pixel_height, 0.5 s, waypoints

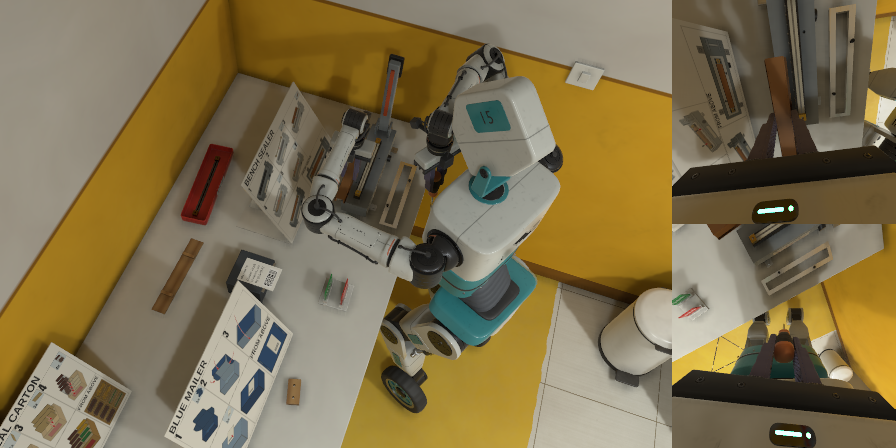R 339 1490 996, 10 99 -3, 81 -6 58, 29. L 109 1652 1133, 0 100 -1, 95 0 -32, 27. Base. Camera 1788, 3 87 50, 100 -4 0

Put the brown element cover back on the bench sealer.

R433182298500500500472 L368159117501501500498
